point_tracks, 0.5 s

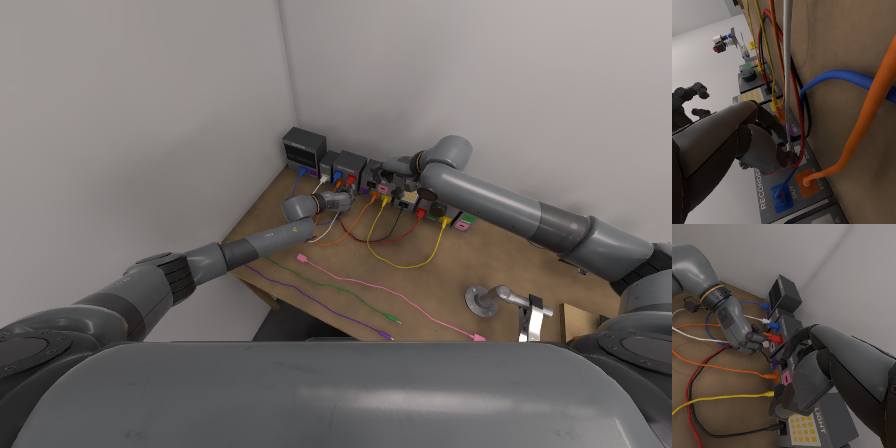R 150 -107 665, -6 51 86, -56 -73 39, 24, tips 17 18 108, 27 75 109, 6 43 75, -13 40 67. L 35 -112 802, 27 -56 78, -96 -24 16, 0, tips 21 -33 125, 25 -63 124, 6 -35 76, -12 -33 68. Base. Head 0 58. Camera 1487, 0 -53 -85
0: (397.6, 156.3, 0.562)
1: (390.5, 192.1, 0.656)
2: (380.7, 182.2, 0.674)
3: (0.017, 0.018, 0.108)
4: (0.027, 0.075, 0.109)
5: (0.006, 0.043, 0.075)
6: (-0.013, 0.040, 0.067)
10: (335.6, 209.0, 0.708)
11: (342.0, 191.2, 0.804)
12: (347.4, 192.3, 0.800)
13: (0.021, -0.033, 0.125)
14: (0.025, -0.063, 0.124)
15: (0.006, -0.035, 0.076)
16: (-0.012, -0.033, 0.068)
base: (0.000, 0.000, 0.000)
head: (-0.001, 1.014)

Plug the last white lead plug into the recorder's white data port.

0: (397.5, 156.2, 0.562)
1: (390.5, 192.1, 0.656)
2: (380.6, 182.1, 0.674)
4: (0.026, 0.075, 0.109)
5: (0.006, 0.044, 0.074)
10: (335.5, 209.0, 0.709)
11: (341.9, 191.2, 0.804)
12: (347.3, 192.3, 0.801)
13: (0.033, -0.059, 0.114)
14: (0.023, -0.039, 0.113)
16: (-0.013, -0.033, 0.068)
